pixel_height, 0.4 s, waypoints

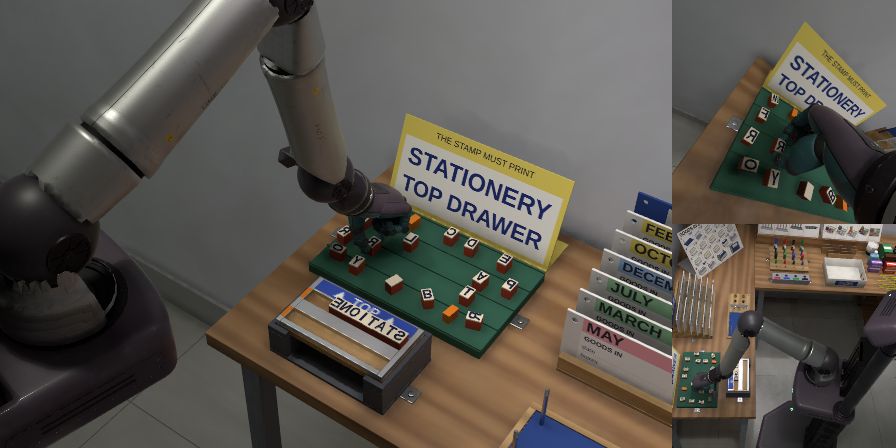R 30 1060 1139, 0 100 0, 69 0 73, 10, tips 15 28 124, 16 63 126, 6 43 74, -10 40 66, -21 39 59. Base. Camera 1087, -2 67 74, 100 3 0

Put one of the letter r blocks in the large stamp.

R369222072500499500490t501517495i502483494m500500496r500500497l501500497 B500500500
